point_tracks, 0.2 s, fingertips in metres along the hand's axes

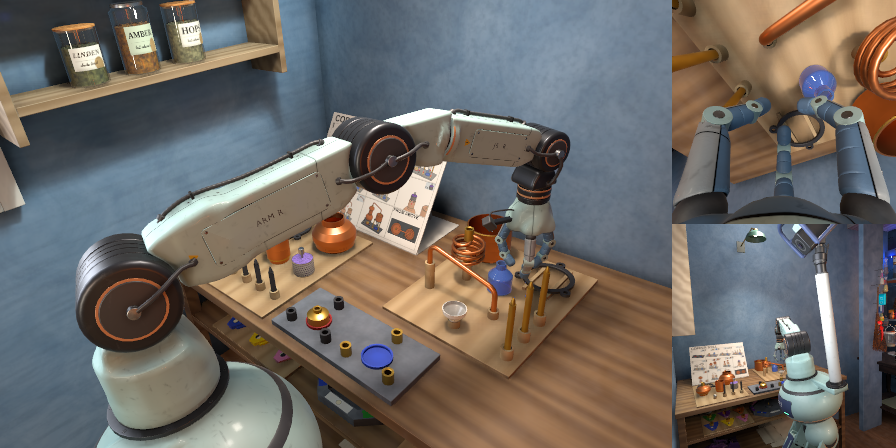R 380 82 991, 7 87 49, 24 -49 84, 35, tips 0 -26 147, 22 13 146, -22 13 146. Base. Camera 1472, -8 -87 -49
0: (529.9, 211.1, 0.933)
1: (523.8, 271.1, 0.968)
2: (521.6, 255.9, 1.015)
3 thumb: (0.000, -0.026, 0.147)
4 index: (0.022, 0.013, 0.146)
5 middle: (-0.022, 0.013, 0.146)
base: (0.000, 0.000, 0.000)

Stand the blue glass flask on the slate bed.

0: (528.2, 208.6, 0.936)
1: (522.3, 268.7, 0.971)
2: (520.0, 253.4, 1.018)
4 index: (0.022, 0.013, 0.147)
